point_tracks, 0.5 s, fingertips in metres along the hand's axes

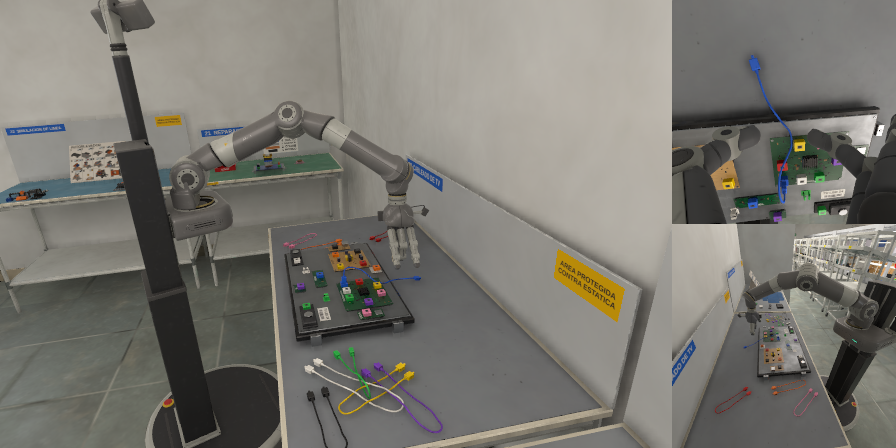R 208 99 1379, 7 95 29, 6 29 -96, 55, tips 0 -40 163, 30 125 157, 0 38 165, -30 125 157. Base. Camera 739, -6 -93 -36
0: (396.8, 218.3, 1.344)
1: (395.3, 248.9, 1.415)
2: (400.0, 256.9, 1.343)
3 thumb: (0.000, -0.040, 0.163)
4 index: (0.030, 0.125, 0.157)
5 middle: (0.000, 0.038, 0.165)
6 ring: (-0.030, 0.125, 0.157)
base: (0.000, 0.000, 0.000)

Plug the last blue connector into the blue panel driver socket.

0: (409.7, 231.7, 1.402)
1: (407.8, 261.8, 1.461)
2: (414.1, 266.9, 1.415)
3 thumb: (0.000, -0.028, 0.158)
5 middle: (0.000, 0.024, 0.160)
6 ring: (-0.030, 0.124, 0.157)
